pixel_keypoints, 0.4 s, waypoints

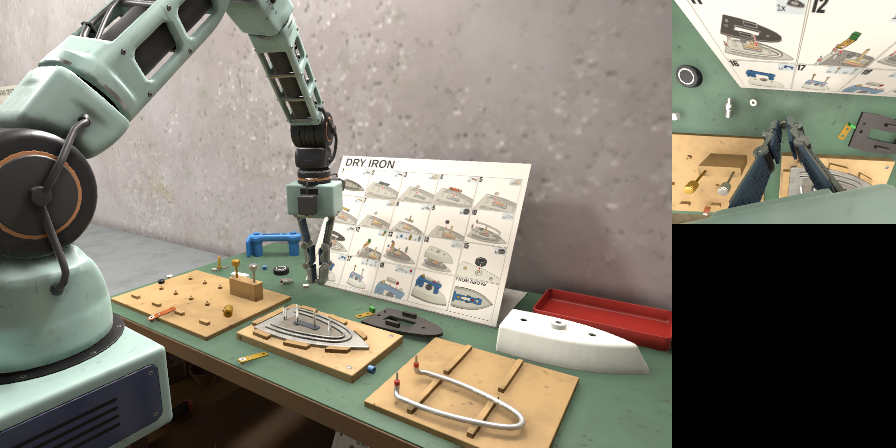R -36 97 943, 3 97 24, 95 5 -30, 12. Base. Camera 1204, -2 -97 -23

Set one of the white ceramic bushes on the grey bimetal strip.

R461478328458581326469581338
